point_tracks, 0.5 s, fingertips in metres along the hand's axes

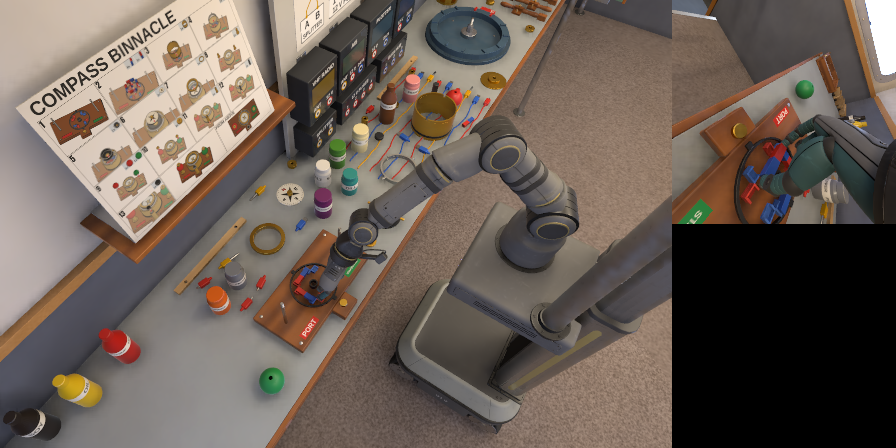R -25 153 1095, -20 32 93, -54 75 -38, 29, tips 14 11 104, 13 68 105, 5 38 53. Base. Camera 1069, 1 -53 -85
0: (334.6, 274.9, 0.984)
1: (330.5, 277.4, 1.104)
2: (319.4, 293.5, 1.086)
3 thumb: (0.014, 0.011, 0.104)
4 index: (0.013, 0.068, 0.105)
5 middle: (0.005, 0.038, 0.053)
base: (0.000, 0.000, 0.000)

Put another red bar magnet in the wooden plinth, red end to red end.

0: (334.1, 275.8, 0.990)
1: (328.5, 280.9, 1.107)
2: (321.0, 291.9, 1.094)
3 thumb: (0.015, 0.028, 0.101)
4 index: (0.015, 0.051, 0.102)
